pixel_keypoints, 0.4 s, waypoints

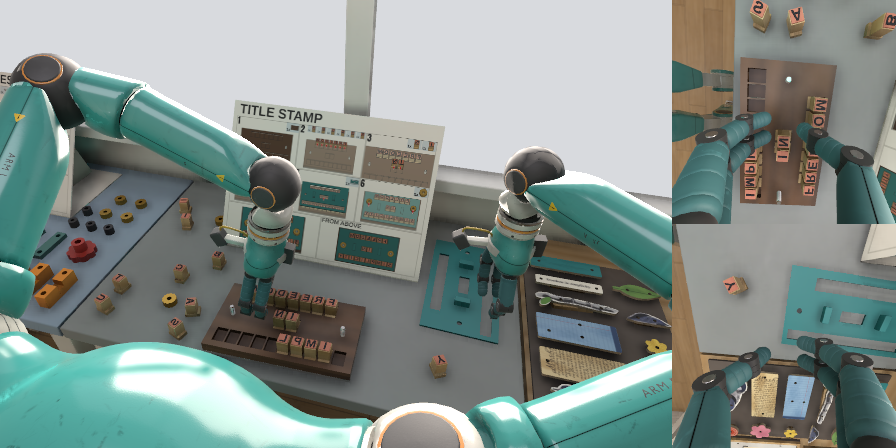R 250 120 731, -1 78 62, 10 -62 78, 28, tips 0 -23 145, 12 22 147, -12 22 147. L -123 120 751, -18 74 65, 20 -62 76, 27, tips 0 23 146, 12 -22 147, -12 -22 147. Base. Camera 1451, 1 -78 -63

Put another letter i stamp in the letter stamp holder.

R673526500t500500500i500500500m500500500 L386454626386518610389547614t500500500i500500500m500500500 B500500500
